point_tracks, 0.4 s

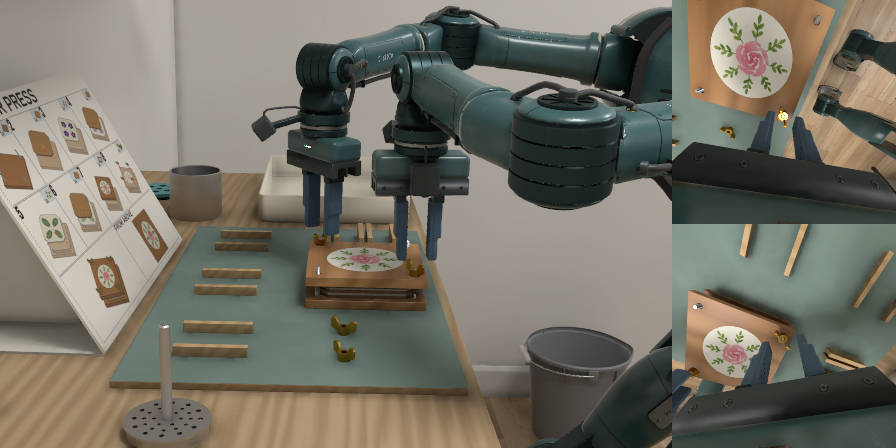R -20 -3 1142, -3 96 27, -57 -24 78, 36. L 99 31 1025, -2 96 26, 100 -1 8, 26. Base. Camera 392, 2 -96 -27
0: (322.5, 134.0, 1.109)
1: (332.4, 225.8, 1.120)
2: (309.4, 216.1, 1.164)
10: (419.6, 152.0, 0.993)
11: (434.0, 248.2, 1.027)
12: (396.8, 248.5, 1.023)
base: (0.000, 0.000, 0.000)

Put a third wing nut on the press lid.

0: (351.3, 112.8, 1.182)
1: (360.3, 199.1, 1.193)
2: (337.7, 190.9, 1.237)
10: (386.8, 112.0, 0.934)
11: (399.7, 212.9, 0.978)
12: (367.0, 217.9, 0.955)
